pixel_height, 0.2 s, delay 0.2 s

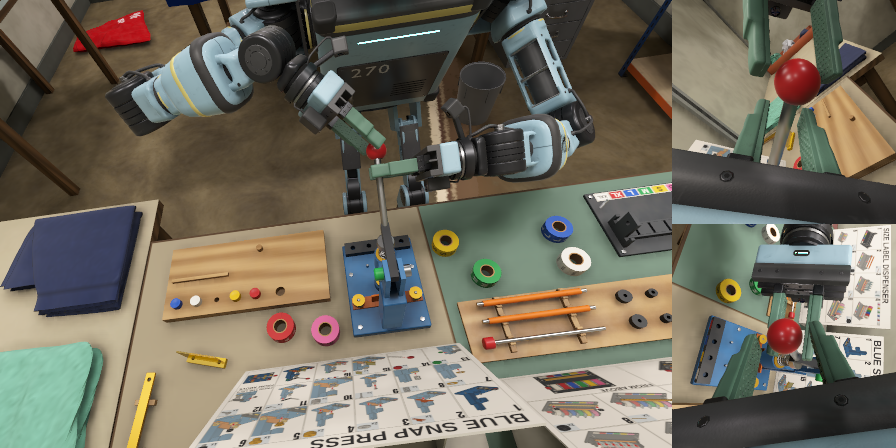R 15 435 429, 71 59 -38, 37 -78 -51, 46. L 26 464 390, -99 1 -11, -6 82 57, 28. Base. Camera 734, -8 84 53, 100 9 0

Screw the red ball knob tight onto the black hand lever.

R342136318500500500523 L376171270 B500500500
